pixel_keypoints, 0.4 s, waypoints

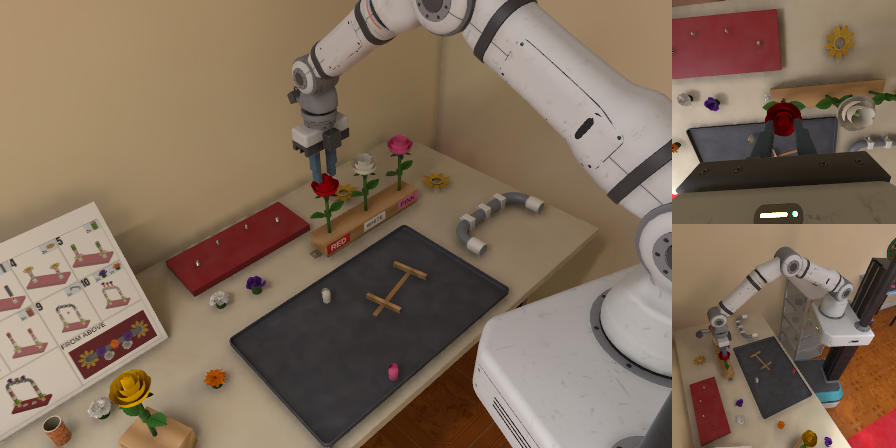R -25 -108 1125, 6 77 64, 75 -45 48, 27. Base. Camera 1553, -6 -77 -63

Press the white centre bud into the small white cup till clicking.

R490354459485440461504424464 B500500500
